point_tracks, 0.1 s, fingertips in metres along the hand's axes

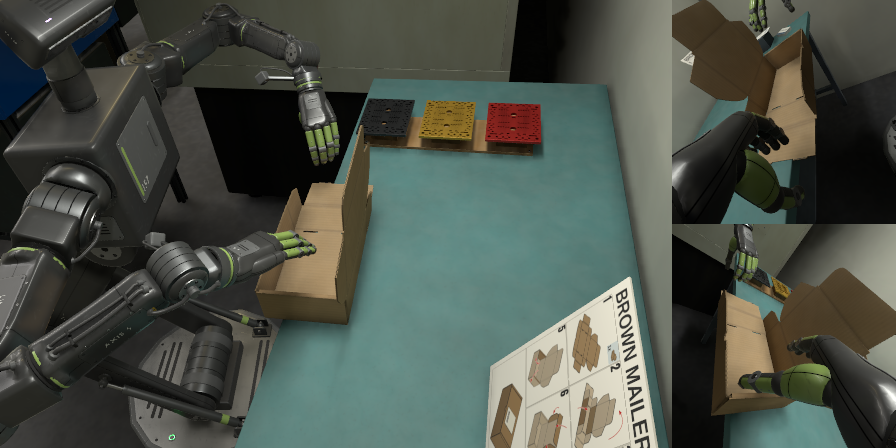R -110 88 934, 27 55 79, 60 -74 31, 73, tips 61 30 120, 22 115 120, 4 121 123, -15 123 115, -34 115 94. L -46 -169 1289, 14 80 59, -18 -56 81, 57, tips 15 -10 124, 22 -82 126, 4 -83 126, -13 -84 122, -27 -85 109. Base. Camera 1690, -11 -71 -69
0: (242.2, 237.6, 0.839)
1: (252.9, 296.0, 0.920)
2: (287.7, 253.9, 0.948)
3 thumb: (0.061, 0.030, 0.120)
4 index: (0.022, 0.115, 0.120)
5 middle: (0.004, 0.121, 0.123)
6 ring: (-0.015, 0.123, 0.115)
7 little: (-0.034, 0.115, 0.094)
10: (306.7, 103.7, 1.219)
11: (312.8, 143.7, 1.320)
12: (317.8, 158.7, 1.258)
13 thumb: (0.015, -0.010, 0.124)
14 index: (0.022, -0.082, 0.126)
15 middle: (0.004, -0.083, 0.126)
16 ring: (-0.013, -0.084, 0.122)
17 little: (-0.027, -0.085, 0.109)
base: (0.000, 0.000, 0.000)

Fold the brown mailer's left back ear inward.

0: (242.2, 237.5, 0.839)
1: (248.5, 301.3, 0.916)
2: (291.8, 248.9, 0.952)
3 thumb: (0.021, -0.010, 0.124)
4 index: (0.021, 0.106, 0.124)
5 middle: (0.004, 0.107, 0.125)
6 ring: (-0.013, 0.107, 0.121)
7 little: (-0.028, 0.105, 0.102)
10: (306.7, 103.7, 1.219)
11: (312.7, 143.7, 1.320)
12: (317.8, 158.8, 1.258)
13 thumb: (0.015, -0.009, 0.124)
